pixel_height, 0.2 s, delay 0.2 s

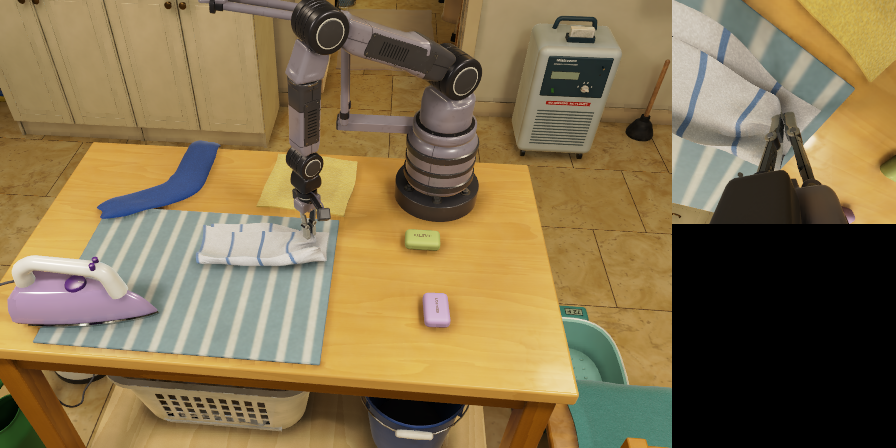R -65 948 1005, 1 100 2, 74 -2 67, 2. Camera 985, 0 68 74, 100 0 0

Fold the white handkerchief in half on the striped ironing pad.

R311231038500500500503
